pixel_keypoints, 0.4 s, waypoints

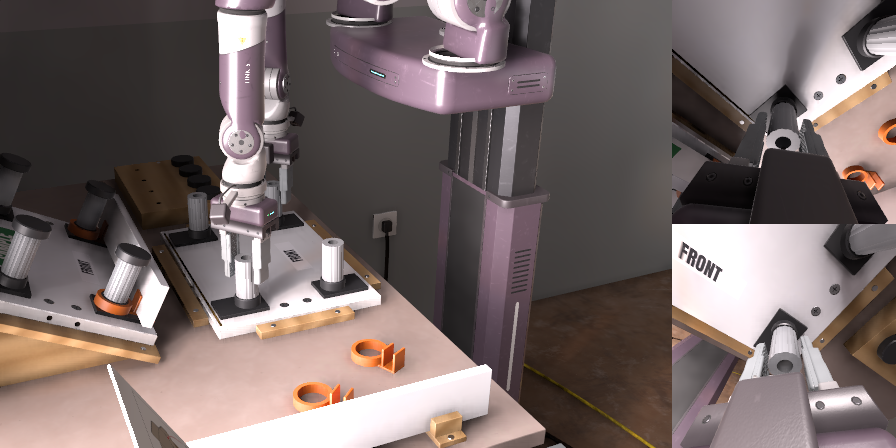R -123 -58 1599, 0 91 41, -94 -14 31, 44. L -142 74 1300, -1 92 39, 89 19 -42, 44. Base. Camera 671, 1 -92 -40

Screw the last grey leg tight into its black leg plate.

R435367500451449516422459484 L407463500428562520390573480
